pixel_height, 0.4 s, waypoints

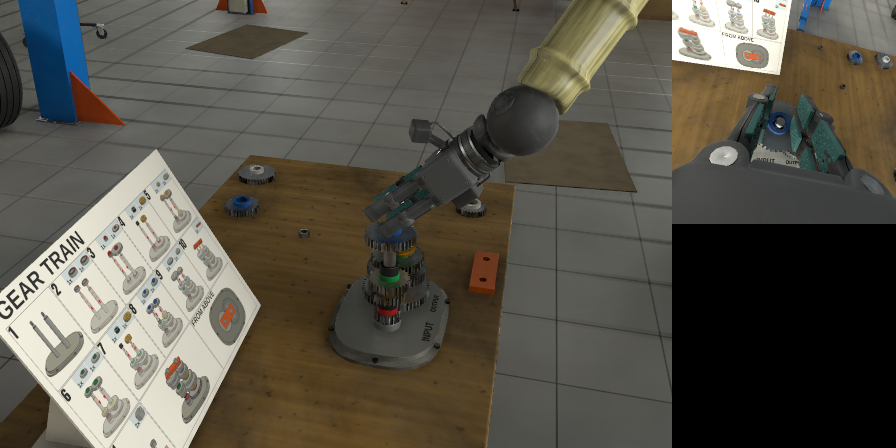R 78 479 910, -67 69 26, 37 1 93, 30. Base. Camera 688, 0 48 88, 100 -1 0

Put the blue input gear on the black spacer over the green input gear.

R388214204500500500488 B500500500
